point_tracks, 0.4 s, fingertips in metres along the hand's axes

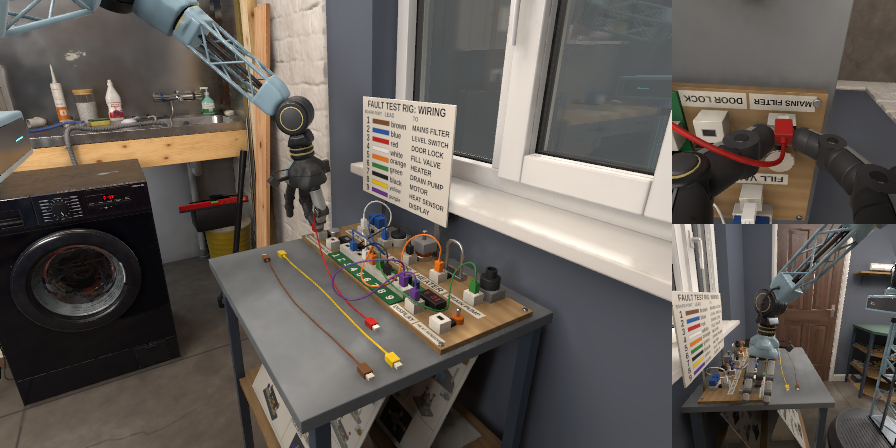R -55 -9 1082, 15 90 42, -47 -31 83, 12, tips 0 -19 176, 30 105 170, 0 16 178, -30 106 171. Base. Camera 447, -2 -93 -36
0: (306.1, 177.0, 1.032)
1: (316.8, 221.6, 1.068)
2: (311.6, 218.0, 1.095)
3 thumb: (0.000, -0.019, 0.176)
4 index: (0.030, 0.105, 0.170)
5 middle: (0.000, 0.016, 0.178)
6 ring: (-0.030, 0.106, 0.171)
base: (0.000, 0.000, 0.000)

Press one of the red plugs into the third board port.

0: (305.9, 177.0, 1.033)
1: (315.7, 220.9, 1.074)
2: (312.5, 218.6, 1.091)
3 thumb: (0.000, -0.013, 0.174)
4 index: (0.030, 0.106, 0.170)
5 middle: (0.000, 0.009, 0.176)
6 ring: (-0.030, 0.107, 0.170)
